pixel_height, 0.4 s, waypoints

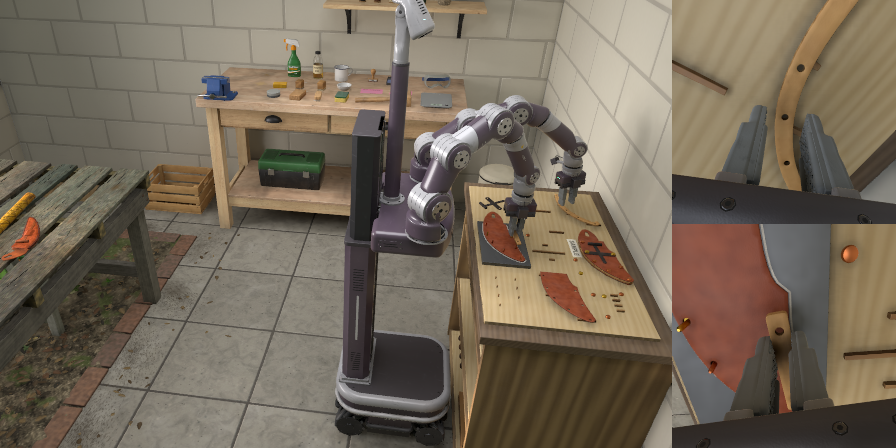R 622 1032 1614, 0 100 0, 100 0 -4, 15. L 878 1034 1835, 9 100 2, 97 -9 22, 30. Base. Camera 1097, 0 53 85, 100 -1 0

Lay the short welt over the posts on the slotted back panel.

R513232058500501500485 L565204043 B500500500
